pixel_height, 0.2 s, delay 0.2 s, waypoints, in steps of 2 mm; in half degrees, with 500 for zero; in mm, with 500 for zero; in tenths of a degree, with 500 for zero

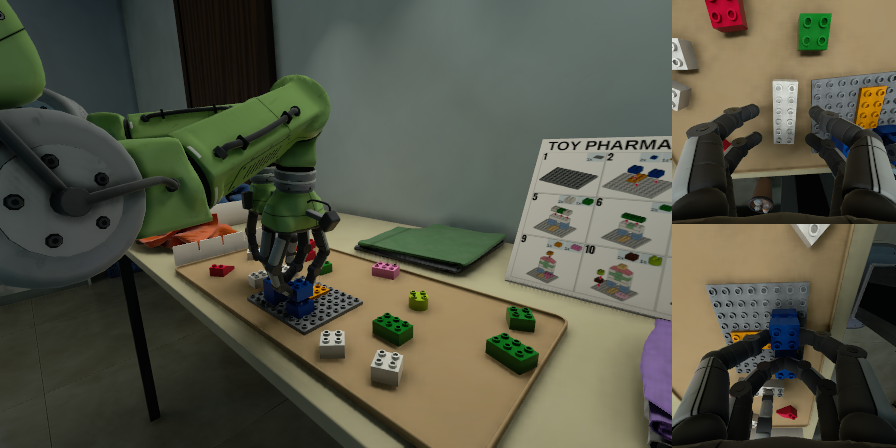R -76 209 487, -10 99 10, -71 0 -70, 24, tips 18 -19 145, 18 21 146, -18 4 145, -18 -5 145. L -134 215 619, 0 100 0, 60 0 -80, 55, tips 18 35 146, 18 -35 146, -18 -34 147, -18 35 146. Base. Camera 1031, -1 24 97, 100 3 0

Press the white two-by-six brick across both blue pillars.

R291280410500499500485t500532482i498454471m500459466r500541466 L272259404500500500491t500495500i500505500m500505500r500495500 B500500500
